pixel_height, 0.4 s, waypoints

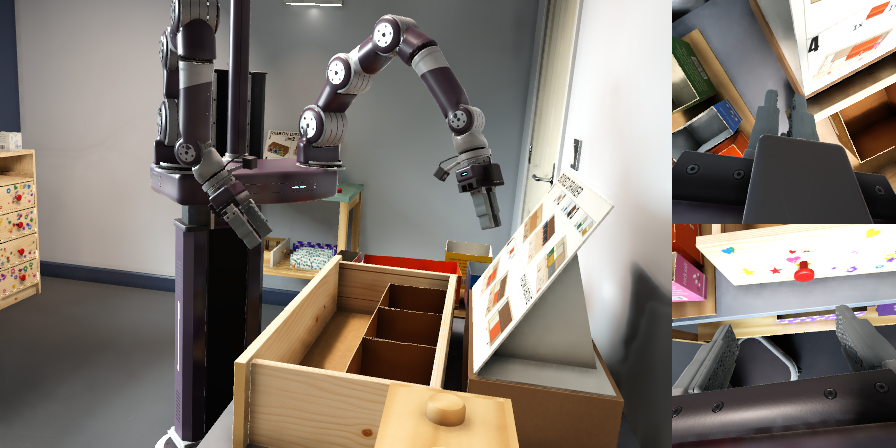R -146 307 1269, 64 76 -8, -13 0 -99, 94. L 339 249 1260, 26 91 -31, -77 0 -64, 14. Base. Camera 498, 1 21 98, 100 -6 0

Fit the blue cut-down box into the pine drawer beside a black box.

R258234191500500500500 L491234199502556500500 B500500500
